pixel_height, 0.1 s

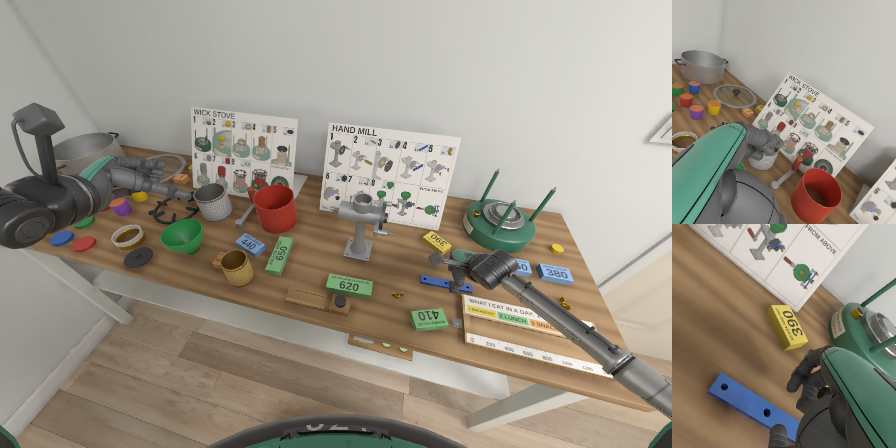R 313 614 389, -1 100 0, 25 1 97, 21, tips 17 22 107, 17 72 108, 6 44 74, -10 40 66, -21 39 59. L -303 283 387, 58 57 58, 71 1 -71, 96, tips 15 12 123, 21 -106 124, 4 -106 125, -13 -107 122, -28 -104 102. Base. Head 0 46. Camera 649, 0 72 70, 100 0 0

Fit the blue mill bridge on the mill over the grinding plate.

R447280019500498500499t500500500i500501500m500500500l500500500 L169179367m500500500 B500500500
